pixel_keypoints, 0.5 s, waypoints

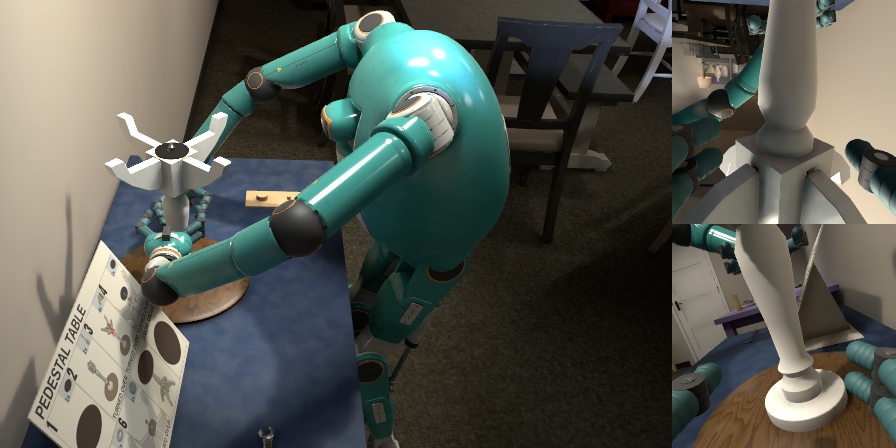R -368 -28 1665, 12 54 -83, -98 20 -1, 85, tips 0 -51 146, 12 50 147, -12 50 147. L -339 -18 1451, -10 -56 82, -99 0 -12, 85, tips 0 51 145, 12 -51 147, -12 -51 147. Base. Camera 1059, 7 -82 -56

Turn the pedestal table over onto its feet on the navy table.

R349463485369505490321505482t500499500i500500500m500500500 L332536500310485500365485500t500500500i500500500m500500500 B500500500
